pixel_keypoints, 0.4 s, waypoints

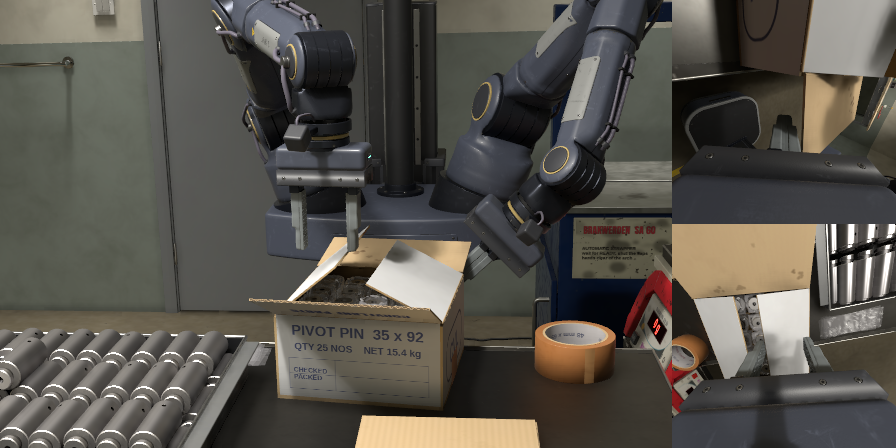R -11 20 1224, 3 97 25, -97 -3 24, 55. L 172 79 1398, -66 66 35, -71 -71 0, 0. Camera 508, -3 -97 -25

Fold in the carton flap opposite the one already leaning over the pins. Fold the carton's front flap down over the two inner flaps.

R528433499559575499502571499 L679434487612512487622526487
